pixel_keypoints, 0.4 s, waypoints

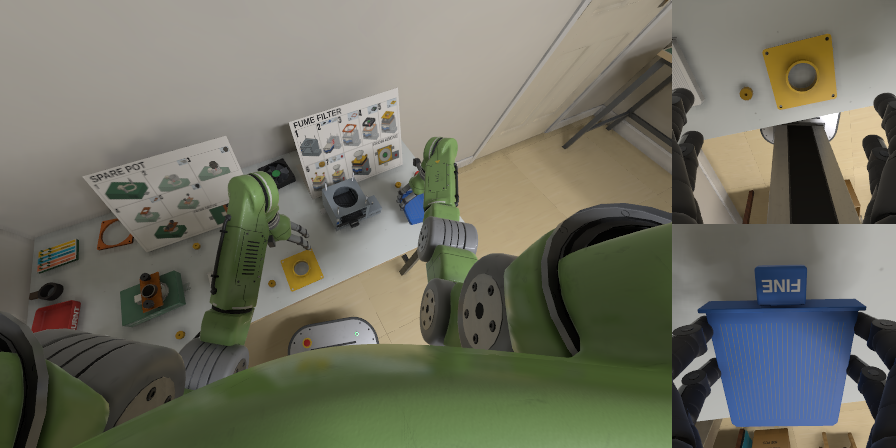R 293 -88 923, 0 45 89, 96 -24 12, 95, tips 18 -57 147, 18 55 147, -18 55 147, -18 -57 147. L -155 58 694, 0 45 89, 99 -15 7, 126, tips 18 74 147, 18 -74 147, -18 -74 147, -18 74 147. Base. Camera 854, 0 -45 -89

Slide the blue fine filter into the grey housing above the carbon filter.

R577449467554472487582483456t500535497i500448490m500447489r500556489 L434501499470523499417535500 B500500500
